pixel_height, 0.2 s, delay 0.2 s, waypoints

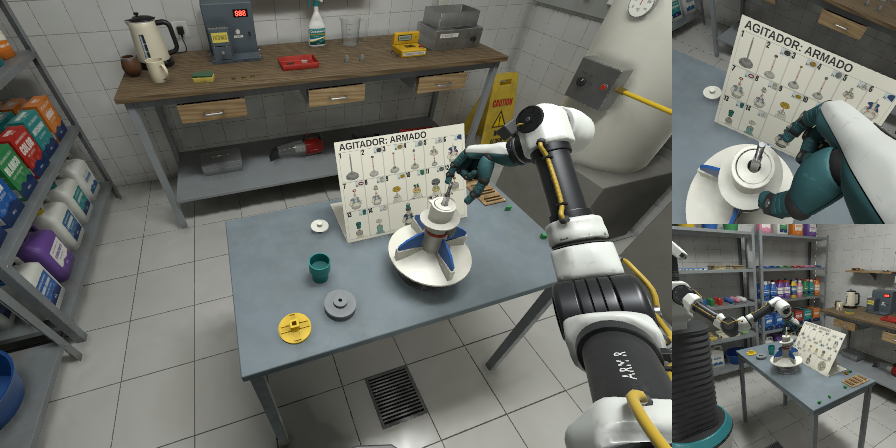R 283 449 582, -34 93 -13, -32 1 95, 41, tips 15 9 124, 15 85 126, 6 43 74, -10 40 66, -21 39 60. Base. Head -18 42. Camera 733, 1 70 72, 100 -1 0

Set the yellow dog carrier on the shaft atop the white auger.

R443174331498463496483t500509500i500487500m500500500r500500500l500500500 B500500500
